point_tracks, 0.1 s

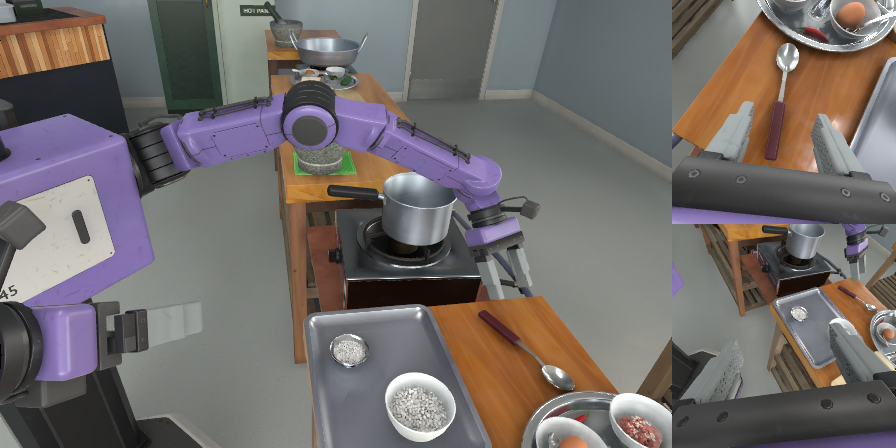R -184 93 431, 36 5 93, 93 -11 -36, 94. L 325 117 835, 29 96 -3, -87 25 -43, 64. Camera 661, 3 -84 -55
0: (16.8, 344.4, 0.319)
1: (100.6, 320.9, 0.451)
2: (192.6, 317.0, 0.411)
10: (489.4, 224.3, 0.839)
11: (492.6, 292.8, 0.817)
12: (524.2, 278.8, 0.853)

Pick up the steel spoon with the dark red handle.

0: (17.2, 344.8, 0.319)
1: (100.7, 321.2, 0.451)
2: (192.9, 317.3, 0.411)
10: (493.2, 243.6, 0.840)
11: (498.0, 310.9, 0.829)
12: (522.3, 297.9, 0.861)
